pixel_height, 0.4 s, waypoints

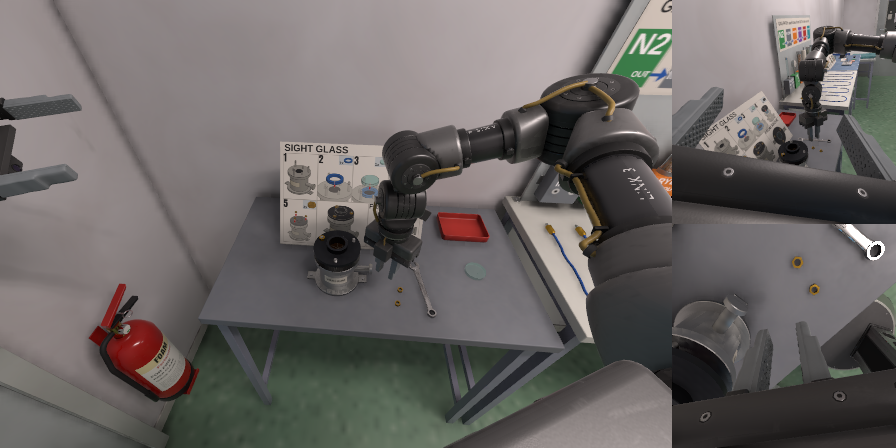R 117 523 405, -1 100 0, 76 1 -65, 24. L -340 159 331, 94 -4 34, 33 34 -88, 110. Base. Camera 636, 0 68 73, 100 0 0

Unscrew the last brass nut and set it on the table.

R356241167499601500500 L063136476 B500500500
